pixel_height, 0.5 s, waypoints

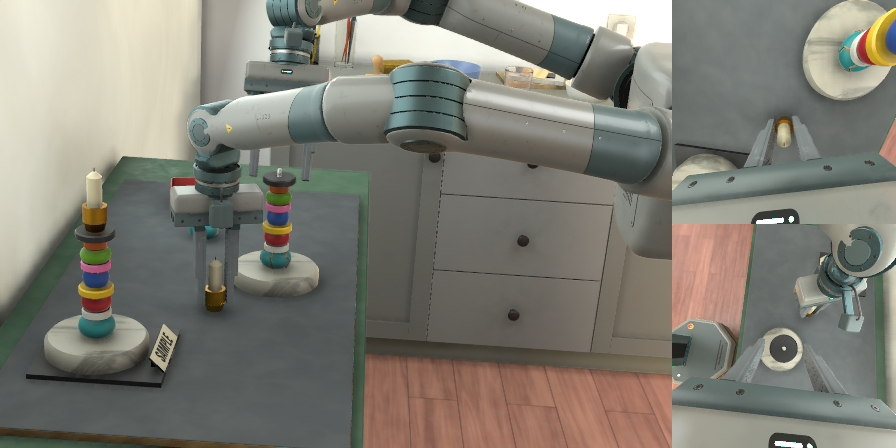R -55 548 1657, -3 92 -39, -100 0 9, 71. L -140 704 1528, 0 100 0, 96 0 28, 31. Camera 743, 2 36 93, 100 -6 0

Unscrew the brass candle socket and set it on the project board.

R279171194500500500500 L214295036500500500469
